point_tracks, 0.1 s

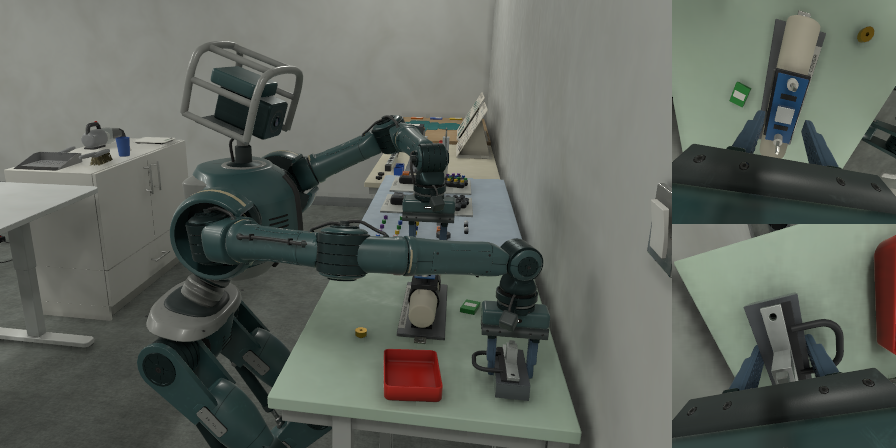R 313 260 1070, 1 96 30, -98 -5 19, 55. L 203 59 1322, 1 95 30, -98 -5 19, 53. Base. Camera 598, 0 -95 -30
0: (514.5, 306.5, 1.034)
1: (530.9, 369.4, 1.063)
2: (487.6, 365.5, 1.077)
10: (428.3, 197.5, 1.286)
11: (409.8, 248.7, 1.329)
12: (442.7, 250.6, 1.315)
base: (0.000, 0.000, 0.000)

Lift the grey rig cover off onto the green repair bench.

0: (514.1, 309.9, 1.037)
1: (529.3, 372.4, 1.066)
2: (488.9, 368.8, 1.079)
10: (427.5, 210.8, 1.295)
11: (409.3, 261.3, 1.338)
12: (442.1, 263.2, 1.325)
